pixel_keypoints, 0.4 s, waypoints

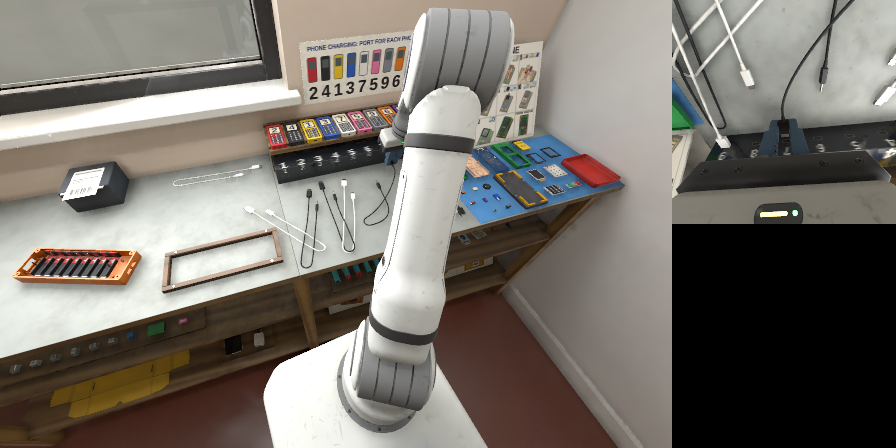R 172 -198 846, -7 42 90, -96 22 -18, 15. Base. Camera 572, 0 -64 -77

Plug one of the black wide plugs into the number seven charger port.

R562361517555402513549404517 B500500500
